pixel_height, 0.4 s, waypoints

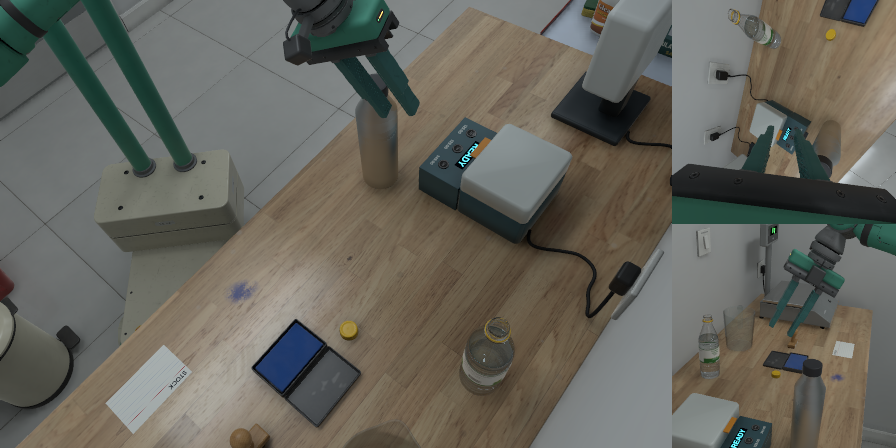R 24 565 548, 46 89 -7, -80 44 41, 37. Camera 862, -9 84 53, 99 11 0

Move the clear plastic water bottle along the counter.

R420167293451440488509
